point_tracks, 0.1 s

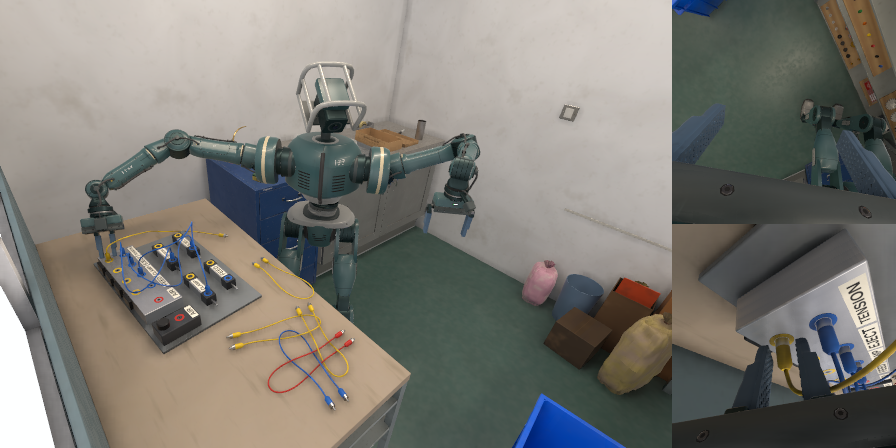R -739 97 1152, 16 99 1, 90 -15 41, 24. L 343 20 1122, -8 85 52, -100 -9 -1, 110. Base. Camera 817, 8 -85 -52
0: (100.9, 216.3, 1.151)
1: (99.2, 254.1, 1.143)
2: (114.9, 251.6, 1.161)
10: (453.4, 195.6, 1.060)
11: (423.2, 227.5, 1.122)
12: (464.0, 231.3, 1.123)
base: (0.000, 0.000, 0.000)

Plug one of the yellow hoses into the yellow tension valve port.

0: (100.5, 216.2, 1.151)
1: (98.9, 254.0, 1.143)
2: (114.6, 251.4, 1.161)
10: (453.3, 195.7, 1.060)
11: (423.1, 227.6, 1.122)
12: (464.0, 231.4, 1.123)
